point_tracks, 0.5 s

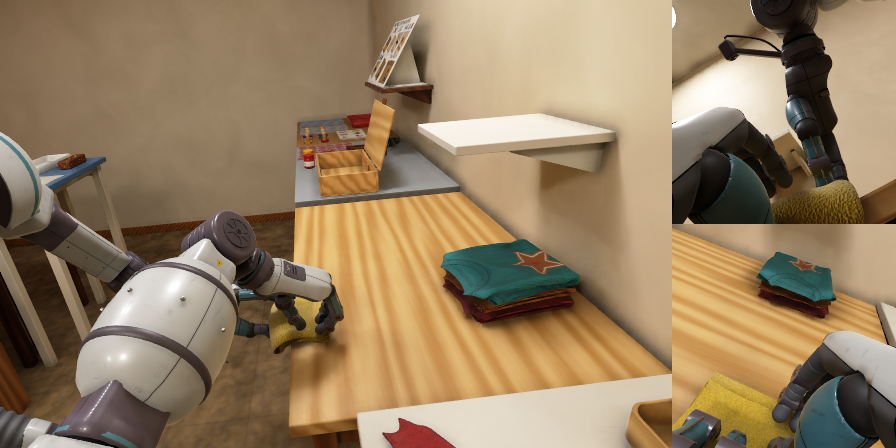R -48 182 742, 5 79 61, 99 -10 4, 15, tips 21 40 153, 30 76 155, 6 76 155. L -106 178 789, 98 16 8, -18 91 36, 45, tips 22 -24 153, 30 -89 155, 6 -89 154. Base. Camera 493, -7 -91 -40
0: (302.7, 274.6, 0.669)
1: (299.8, 321.0, 0.741)
2: (318.6, 319.0, 0.743)
3: (0.021, 0.040, 0.153)
4: (0.030, 0.076, 0.155)
5: (0.006, 0.076, 0.155)
10: (221.4, 303.4, 0.779)
11: (279.8, 325.4, 0.801)
12: (284.1, 298.5, 0.777)
13: (0.022, -0.024, 0.153)
14: (0.030, -0.089, 0.155)
15: (0.006, -0.089, 0.154)
base: (0.000, 0.000, 0.000)

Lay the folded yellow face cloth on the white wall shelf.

0: (303.0, 275.3, 0.669)
1: (302.8, 321.3, 0.742)
2: (316.0, 319.9, 0.743)
3: (0.022, 0.047, 0.152)
4: (0.030, 0.071, 0.154)
5: (0.006, 0.073, 0.154)
10: (221.4, 305.3, 0.781)
11: (280.2, 323.7, 0.799)
12: (283.3, 304.1, 0.782)
13: (0.021, -0.033, 0.153)
14: (0.030, -0.079, 0.155)
15: (0.006, -0.080, 0.154)
